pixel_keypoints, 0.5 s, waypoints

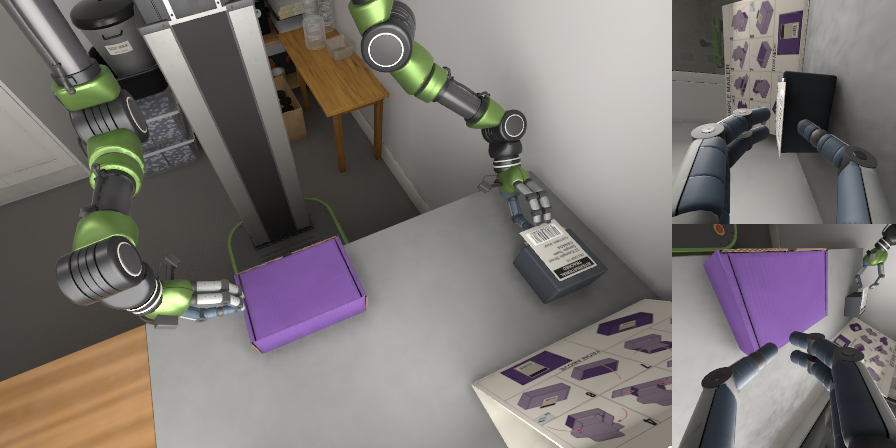R -189 149 641, 73 22 65, 64 -57 -52, 13, tips 0 -16 145, 12 14 147, -12 14 146. L 443 -2 777, 21 86 -47, 6 47 88, 30, tips 0 24 145, 12 -23 146, -12 -23 146. Base. Camera 753, -8 -55 -83

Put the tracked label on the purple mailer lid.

R329612500392626502402612498t500500500i500501500m500500500 L676439491696511485704498496t500495500i500506500m500505501
